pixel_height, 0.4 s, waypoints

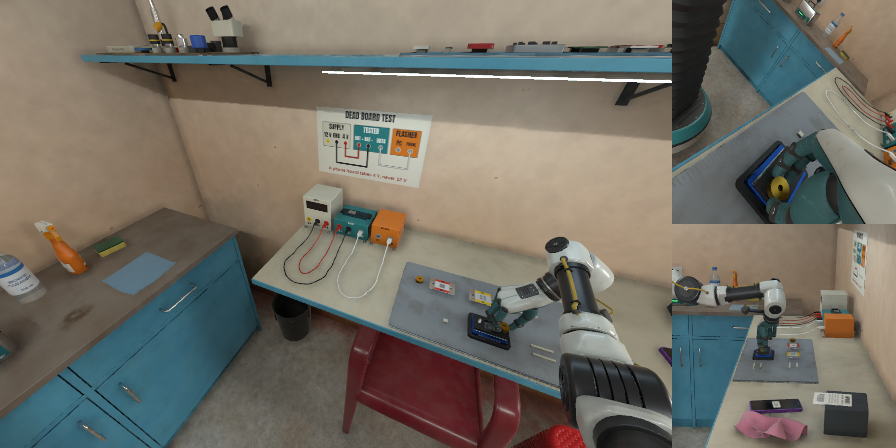R 444 602 403, 0 100 0, -99 0 13, 21, tips 15 28 124, 24 64 126, 6 65 126, -10 41 66, -22 39 59. Base. Camera 653, 0 57 82, 100 0 0

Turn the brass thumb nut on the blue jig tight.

R504325050500549500483t501513496i499493498m500493497r500500498l501500498 B500500500
